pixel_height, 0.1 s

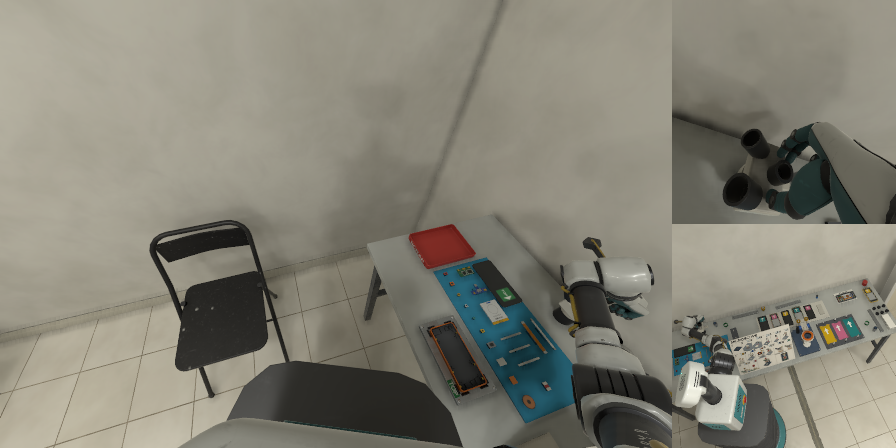R 715 660 269, 0 100 0, 100 0 -3, 42, tips 15 18 125, 24 75 125, 6 75 125, -10 40 66, -21 39 59. Base. Camera 783, 0 76 65, 100 0 0

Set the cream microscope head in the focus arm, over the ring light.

R595304123500500500493t500507500i500495500m500495500r500500500l500500500 B500500500
